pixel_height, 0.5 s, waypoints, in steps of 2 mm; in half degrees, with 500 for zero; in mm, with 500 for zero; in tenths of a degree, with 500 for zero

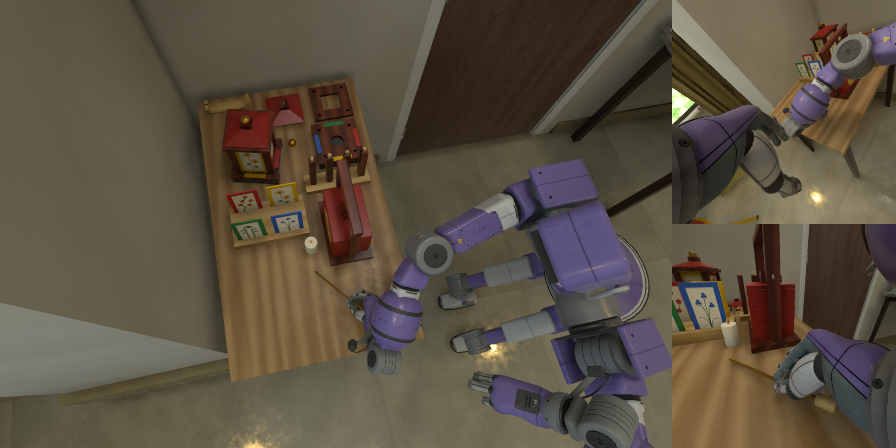R 80 1209 200, -49 81 34, 39 -15 91, 0, tips 17 40 124, 24 52 125, 6 54 124, -10 43 55. L 345 897 -25, 0 100 1, 96 0 -29, 60, tips 15 -9 124, 24 -84 126, 7 -84 125, -10 -40 66. Base. Camera 1997, 2 94 34, 100 -3 0

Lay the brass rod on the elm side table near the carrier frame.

R352302389505496504500t497507498i500498499m500496498r500500500 L494387550500500500499t500500500i500500500m500500500r500500499
